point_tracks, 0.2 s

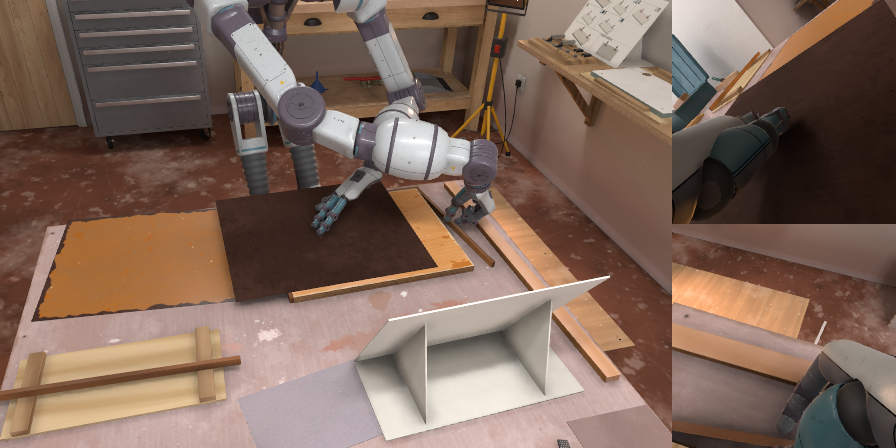R 329 -14 1581, -51 54 67, 86 27 44, 7, tips 22 38 154, 24 75 155, 9 55 80. L 36 2 1631, -4 92 39, 68 -26 69, 37, tips 72 -128 91, 37 -179 117, 6 -192 124. Base. Camera 1678, 2 -82 -57
0: (484.2, 192.8, 1.501)
1: (450.6, 216.6, 1.575)
2: (458.0, 219.3, 1.586)
3: (0.022, 0.038, 0.154)
4: (0.024, 0.075, 0.155)
5: (0.009, 0.055, 0.080)
10: (349.8, 183.7, 1.584)
11: (354.1, 221.0, 1.651)
12: (340.8, 226.4, 1.611)
13: (0.072, -0.128, 0.091)
14: (0.037, -0.179, 0.117)
15: (0.006, -0.192, 0.124)
base: (0.000, 0.000, 0.000)

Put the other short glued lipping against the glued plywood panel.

0: (488.5, 193.9, 1.504)
1: (451.4, 215.5, 1.571)
2: (457.6, 219.0, 1.583)
3: (0.022, 0.039, 0.153)
4: (0.024, 0.076, 0.155)
5: (0.009, 0.053, 0.088)
10: (348.7, 186.2, 1.585)
11: (352.6, 223.1, 1.650)
12: (342.8, 227.7, 1.622)
13: (0.072, -0.128, 0.092)
14: (0.038, -0.177, 0.120)
15: (0.006, -0.189, 0.126)
